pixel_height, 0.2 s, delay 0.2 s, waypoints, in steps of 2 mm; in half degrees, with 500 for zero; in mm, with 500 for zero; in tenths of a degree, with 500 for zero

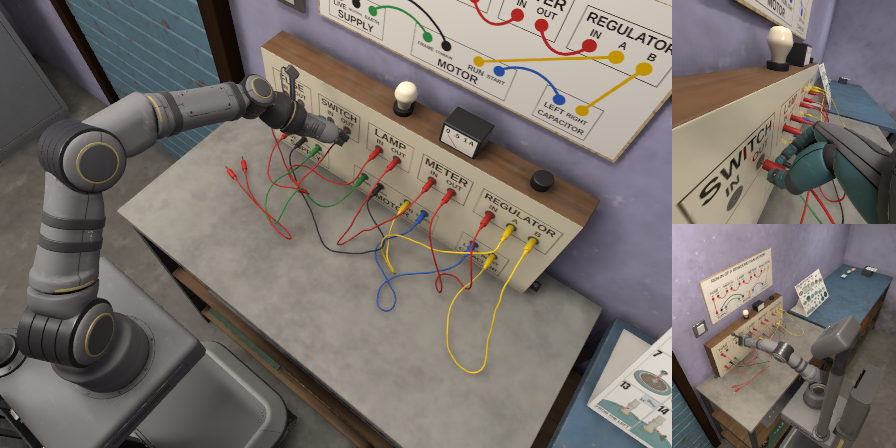R 5 743 653, 36 80 47, 80 0 -61, 2, tips 13 29 104, 13 50 105, 6 37 53. Base. Camera 1739, 0 86 51, 100 0 0

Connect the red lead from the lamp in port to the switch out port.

R334140496502506499506t500497500i500503500m500500500 B500500500
